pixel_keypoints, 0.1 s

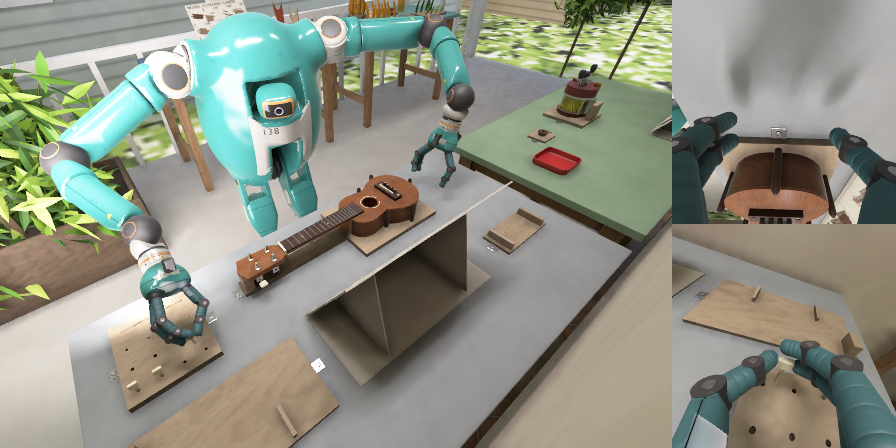R -280 207 620, 53 81 -25, -68 23 -69, 7, tips 0 -14 145, 12 4 145, -12 15 146. L 293 -155 1018, -21 81 54, 58 55 -60, 89, tips 0 54 145, 12 -53 147, -12 -53 147. Base. Camera 646, -3 -73 -68

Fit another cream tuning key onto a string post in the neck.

R349555476379634516371642524t500503499i500500500m500496499 L607370500604436503580414497t500500500i500500500m500500500 B500500500
